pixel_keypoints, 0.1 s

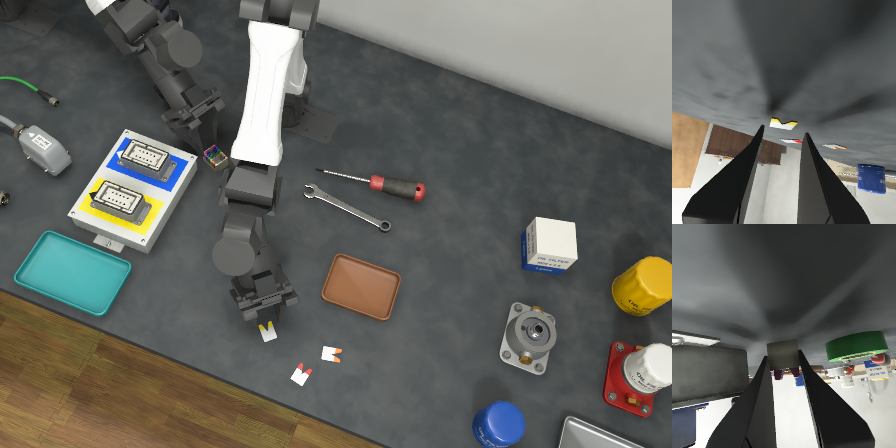R -235 -140 1147, 46 79 40, 69 -60 40, 26. L -112 153 1015, 19 92 35, 92 -29 26, 35. Camera 998, 11 -46 -88

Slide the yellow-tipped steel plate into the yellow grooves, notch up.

R333296500362392502378375498 L412542505445634505413651505
